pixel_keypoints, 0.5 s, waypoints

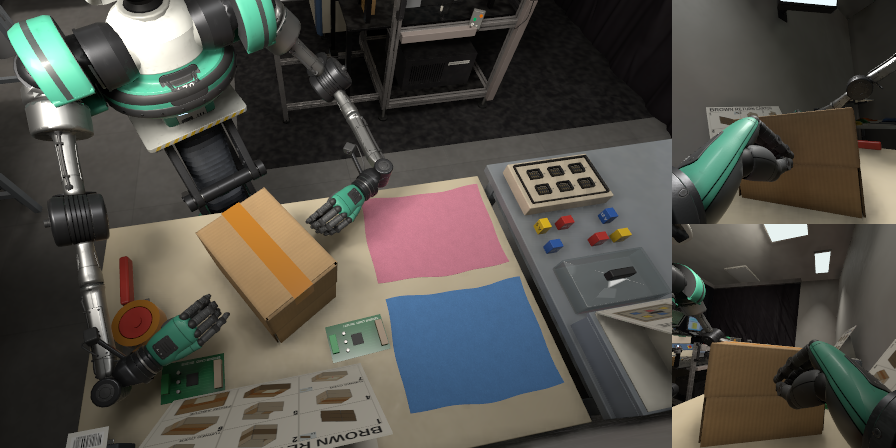R -274 166 793, 38 -41 83, 70 -46 -55, 0, tips 14 42 123, 22 51 126, 4 49 125, -12 51 122, -28 85 109. L -57 -8 923, -79 56 25, 13 -25 96, 0, tips 15 -42 124, 21 -52 126, 4 -50 125, -12 -51 122, -28 -53 110. Base. Camera 1711, 0 -51 -86

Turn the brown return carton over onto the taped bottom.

R335664527372613526379606522t500491501i500508500m500510500r500508500l500477500 L515456496477495501475499493t501506500i500495500m500493500r500493500l500495500 B500500500
